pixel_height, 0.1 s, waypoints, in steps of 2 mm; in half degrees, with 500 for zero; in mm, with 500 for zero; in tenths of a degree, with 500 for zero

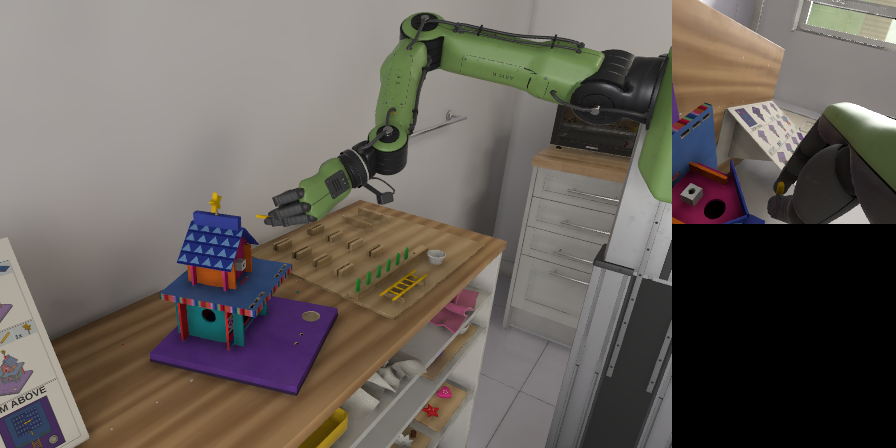R -93 307 742, -88 43 22, -21 7 -97, 0, tips 15 38 124, 16 55 125, 6 44 69, -10 41 62. Base. Camera 1439, 1 39 92, 100 -3 0

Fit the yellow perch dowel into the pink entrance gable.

R273241543499502500500t500502500i500497499m500500500r500500500 B501500500
